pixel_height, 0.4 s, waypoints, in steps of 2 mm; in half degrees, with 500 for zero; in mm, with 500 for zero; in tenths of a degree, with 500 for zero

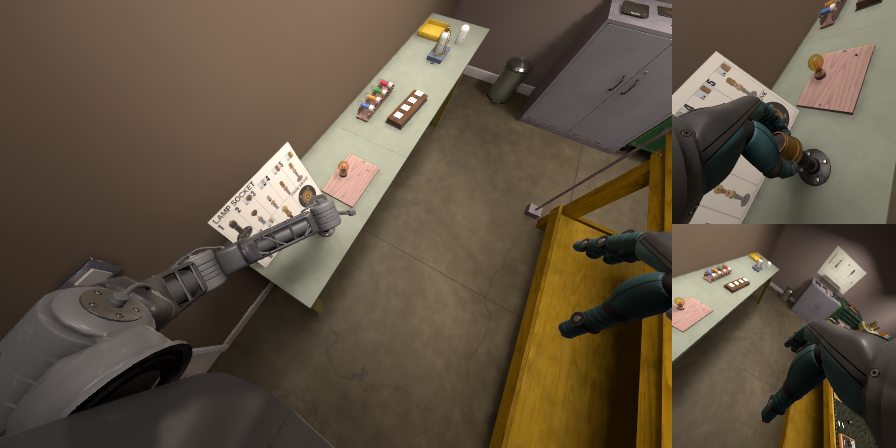R 300 280 49, 0 100 0, 57 0 82, 96, tips 15 -12 123, 21 106 124, 4 106 125, -13 107 122. L -46 758 396, 1 100 0, 32 0 -95, 39, tips 14 -16 124, 24 -70 126, 6 -69 125, -10 -42 56. Base. Camera 1746, 0 91 43, 100 0 0

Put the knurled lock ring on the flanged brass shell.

R580284733 L324214494501599502485t502484497i499507498m500507497r500500501 B500500500
